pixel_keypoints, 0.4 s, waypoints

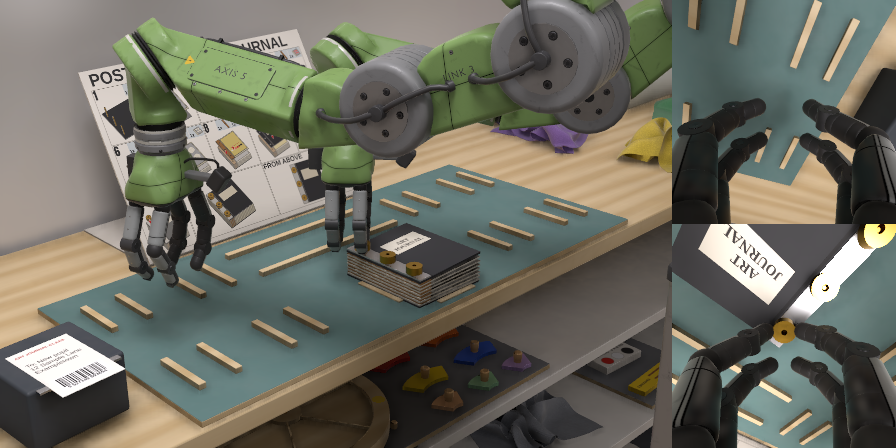R 19 21 1415, 2 92 38, -11 38 -92, 18, tips 19 -16 147, 18 17 146, -18 14 146, -18 -14 146. L -199 49 1245, 2 92 38, -48 35 -81, 32, tips 18 24 147, 18 -24 146, -18 -24 147, -18 24 146. Base. Camera 626, -2 -92 -38

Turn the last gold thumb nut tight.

R518393509525513500512518518t500510496i500487495m500489496r500511496 L328420500323571500349547500t500499500i500499501m500500500r500499500 B500500500
